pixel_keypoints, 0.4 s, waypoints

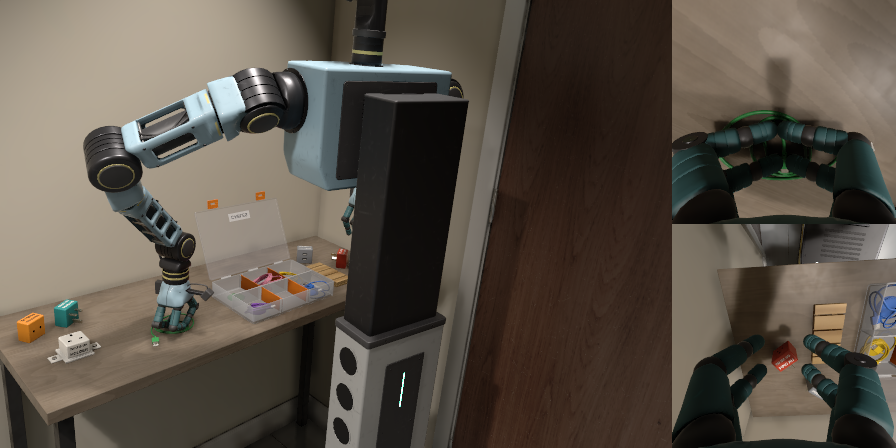R 72 21 1702, -8 94 32, -74 16 -65, 40, tips 19 -28 131, 19 28 131, -19 28 131, -19 -28 131. L -379 254 1356, -9 94 33, -23 30 -92, 0, tips 19 2 107, 19 -13 107, -19 -8 107, -19 9 107. Base. Camera 1465, 8 -94 -33

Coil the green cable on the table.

R527451500531507502515512499t500500500i500500500m500500500r500500500 L340591501336660506345658497t500499500i500501500m500503499r500496499 B500500500
